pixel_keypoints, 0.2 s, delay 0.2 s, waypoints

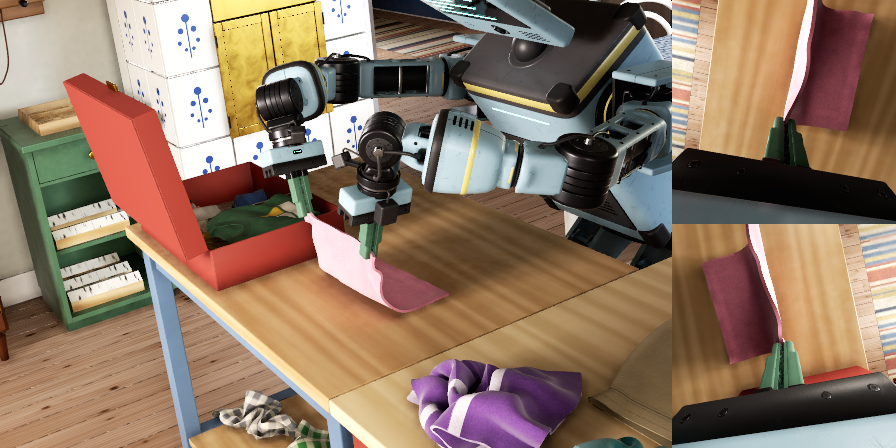R -57 -25 1793, 22 97 1, -87 20 -46, 2. L 54 43 1618, -9 83 55, 87 -21 45, 3. Base. Camera 791, -11 -92 -38

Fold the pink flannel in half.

R463391507475486503467487504 L549453508539545504531546505 B500500500
